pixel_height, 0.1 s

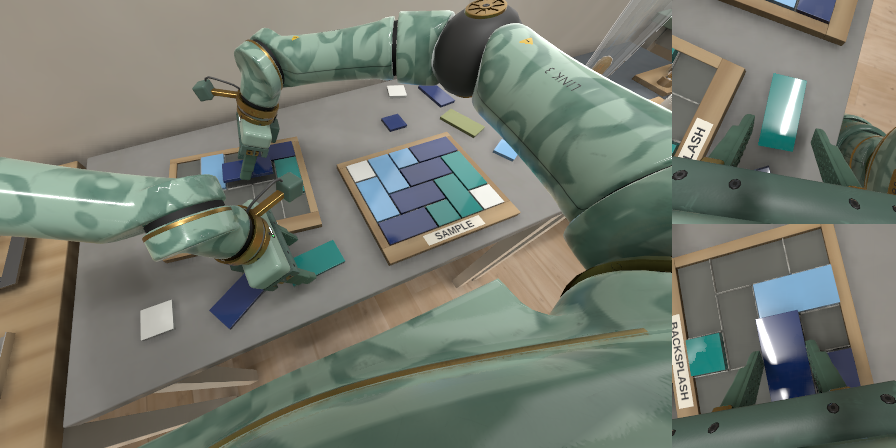R -193 405 388, -41 90 -12, -26 0 97, 49. L -62 395 170, 37 91 19, 46 0 -89, 66. Base. Head -23 59. Camera 453, 0 86 51, 100 0 0

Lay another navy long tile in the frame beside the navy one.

R245164044500499500496 L307256042 B500500500
